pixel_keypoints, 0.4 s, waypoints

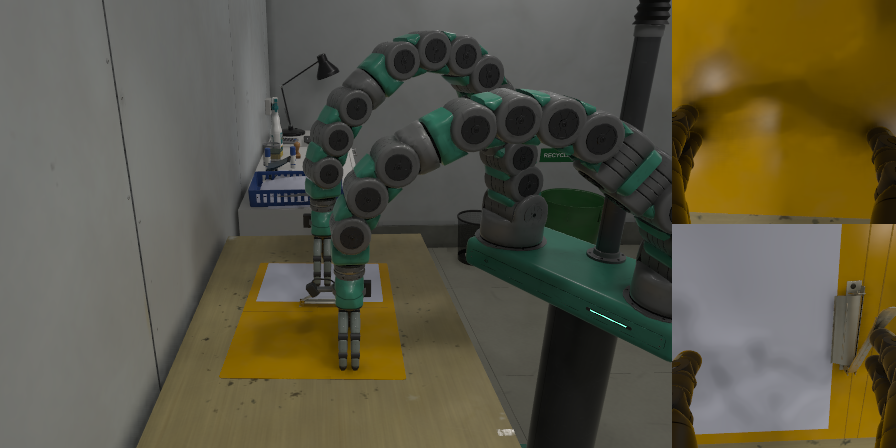R -29 102 1269, 0 94 35, -3 35 -94, 126, tips 0 -75 145, 12 74 146, -12 74 147. L 26 233 1064, 0 94 35, 2 -35 94, 126, tips 0 75 145, 12 -74 147, -12 -74 146. Camera 610, 0 -94 -35

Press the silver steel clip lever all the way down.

R492509507493558507491598507t500500500m500499500 L512594501512646497512704505t500497501i500502501m500502501
